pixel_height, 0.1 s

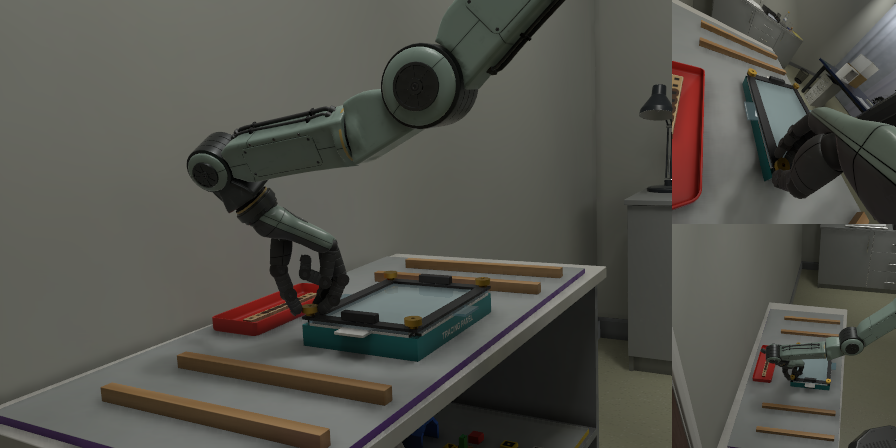R -62 290 1142, 0 100 1, 97 0 23, 19, tips 18 37 148, 30 74 149, 9 78 150, -13 52 68. Base. Camera 370, -1 15 99, 100 6 0

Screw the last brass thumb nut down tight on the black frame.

R307300082499479500501t501500499i500502500m500500499r500500500 B500500500
